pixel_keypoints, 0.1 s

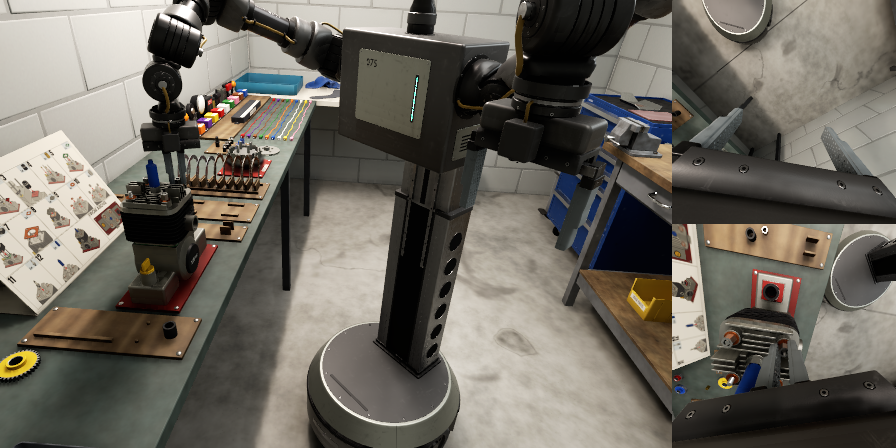R -349 -101 921, -4 87 49, 94 -12 30, 12. L 204 -10 481, -5 87 49, 65 40 -65, 110. Base. Camera 1442, 5 -87 -49

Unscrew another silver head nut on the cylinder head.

R333351500337433498345429502 L705330500 B500500500
